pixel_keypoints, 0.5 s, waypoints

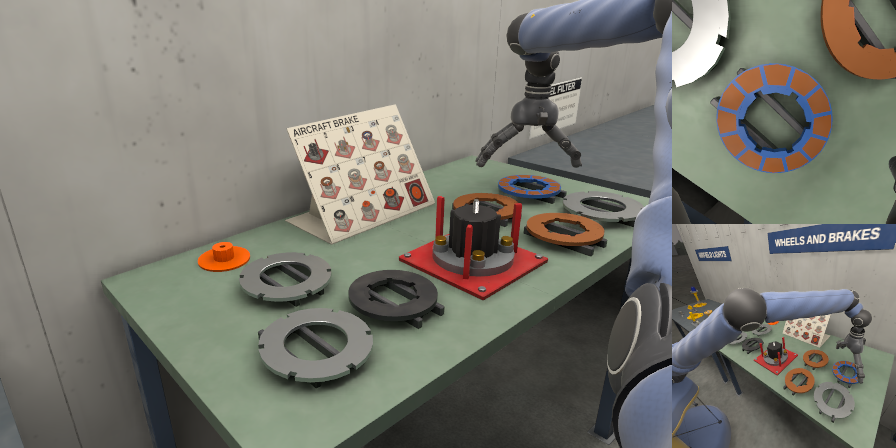R 495 -150 1363, 1 91 41, -99 -5 14, 152, tips 0 -119 157, 15 118 161, -15 117 161. Base. Camera 513, -4 -91 -41

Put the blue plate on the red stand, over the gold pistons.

R693366512721435512654431511t500513511i500492505m500487509 B500500500
